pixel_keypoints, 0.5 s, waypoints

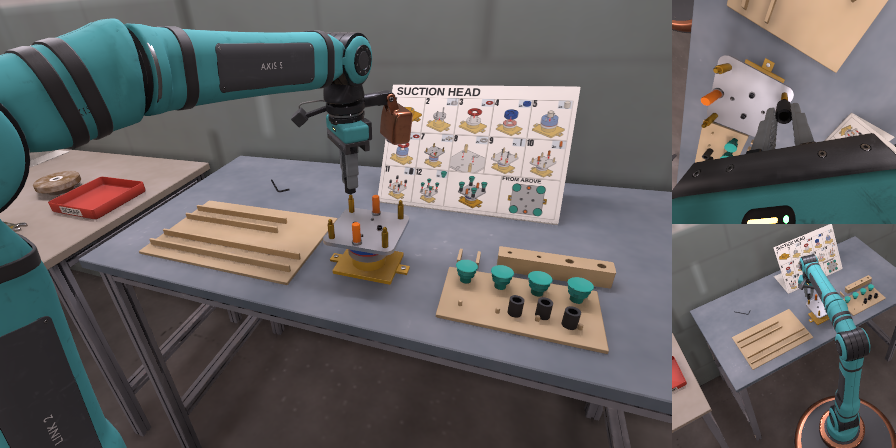R 28 -89 802, 8 86 50, -31 -46 83, 21. Camera 1315, -8 -86 -51

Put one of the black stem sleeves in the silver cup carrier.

R510357512515447522511442500
